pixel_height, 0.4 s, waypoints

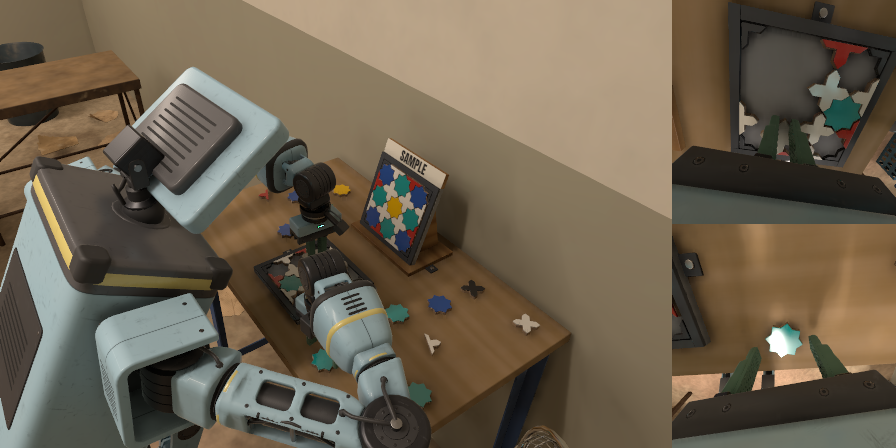R -25 838 692, 0 100 1, 68 0 -74, 67. L -48 829 964, 0 100 0, -86 0 -50, 15. Base. Camera 878, 0 60 80, 100 0 0

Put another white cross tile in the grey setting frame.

R324349038 L320258046500493500495 B500500500
